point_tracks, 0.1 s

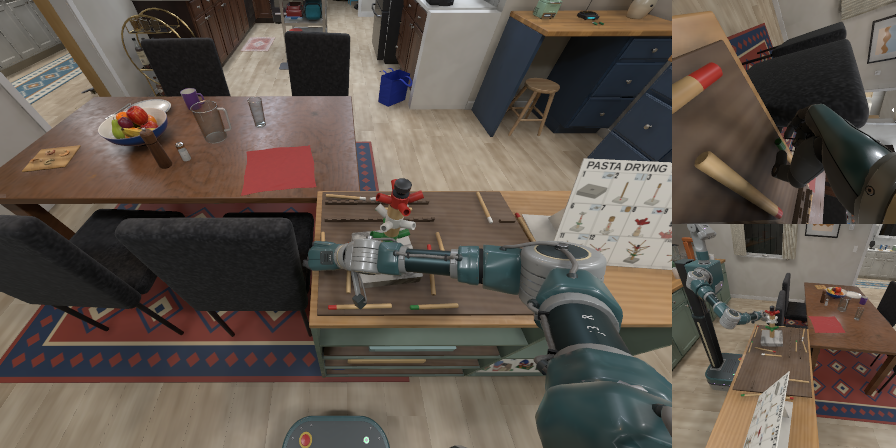R -37 109 756, -1 10 100, -100 3 -2, 11, tips 17 28 106, 18 66 108, 7 43 73, -10 40 65, -22 39 58. Base. Head 0 50. Camera 668, 0 -64 -77
0: (320.8, 262.2, 0.636)
1: (327.8, 259.8, 0.756)
2: (317.2, 260.1, 0.755)
3: (0.017, 0.028, 0.106)
4: (0.018, 0.066, 0.108)
5: (0.007, 0.043, 0.073)
6: (-0.010, 0.040, 0.065)
7: (-0.022, 0.039, 0.058)
base: (0.000, 0.000, 0.000)
head: (-0.001, 0.873)

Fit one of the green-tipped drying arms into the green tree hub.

0: (320.4, 257.9, 0.622)
1: (327.6, 256.1, 0.742)
2: (316.8, 256.4, 0.741)
4: (0.017, 0.066, 0.107)
5: (0.007, 0.043, 0.074)
6: (-0.010, 0.040, 0.066)
7: (-0.022, 0.039, 0.059)
head: (-0.003, 0.872)
